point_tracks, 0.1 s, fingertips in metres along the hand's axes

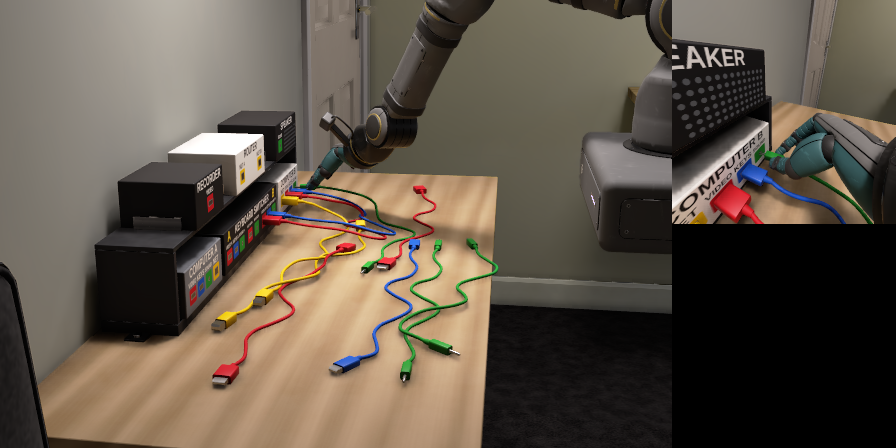R -41 -67 1557, -67 67 32, 10 -35 93, 0, tips 13 32 104, 13 48 105, 6 37 53. Base. Camera 1165, -1 -96 -28
0: (359.3, 133.2, 1.518)
1: (310.2, 185.0, 1.548)
2: (311.7, 181.3, 1.566)
3 thumb: (0.013, 0.032, 0.104)
4 index: (0.013, 0.048, 0.105)
5 middle: (0.006, 0.037, 0.053)
base: (0.000, 0.000, 0.000)

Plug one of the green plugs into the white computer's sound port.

0: (355.8, 133.4, 1.517)
1: (306.8, 185.3, 1.546)
2: (308.3, 181.5, 1.565)
3 thumb: (0.018, 0.059, 0.090)
4 index: (0.019, 0.021, 0.090)
